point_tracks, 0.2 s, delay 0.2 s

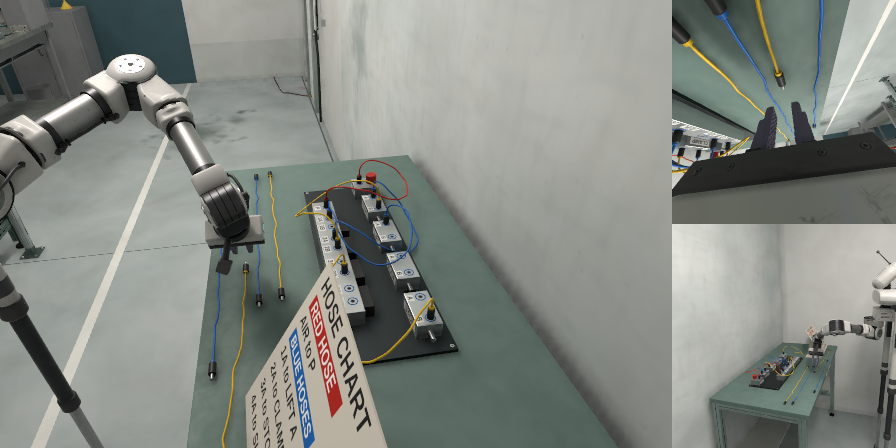R -207 52 977, -6 38 92, -99 10 -10, 22. Base. Camera 648, -2 -84 -55
0: (232.7, 226.6, 0.867)
1: (250.9, 245.7, 0.980)
2: (231.7, 247.6, 0.975)
base: (0.000, 0.000, 0.000)

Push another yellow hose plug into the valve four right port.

0: (234.3, 237.5, 0.881)
1: (251.9, 255.2, 0.994)
2: (233.0, 257.2, 0.989)
